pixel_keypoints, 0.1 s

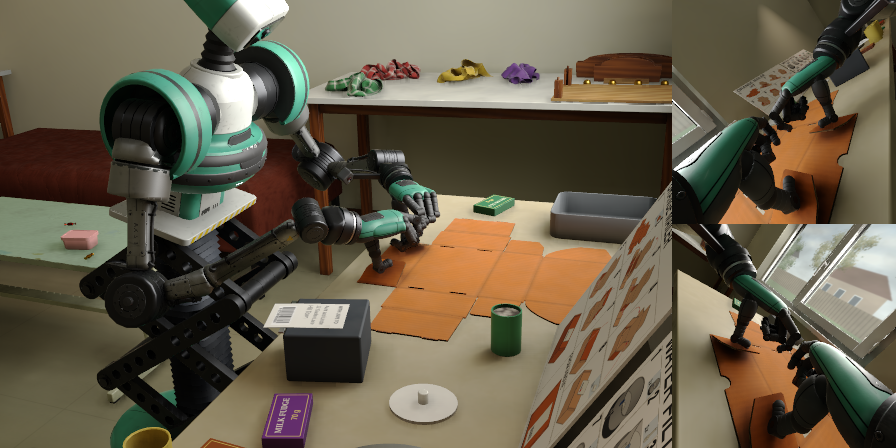R 127 59 1403, 52 70 49, 74 -65 15, 32, tips 16 15 107, 16 79 107, 6 43 75, -10 40 66, -21 39 60. L 154 32 1463, 19 96 -19, -23 23 94, 31, tips 16 -15 107, 16 -79 107, 6 -43 75, -10 -40 66, -21 -39 60. Base. Camera 1311, -6 -94 -34

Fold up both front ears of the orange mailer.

R535484508558567506580537505t500500500i500500500m500500499r500500500l500500500 L563445499574536497582529501t500501500i500500500m500499500r500500500l499500500 B500500500
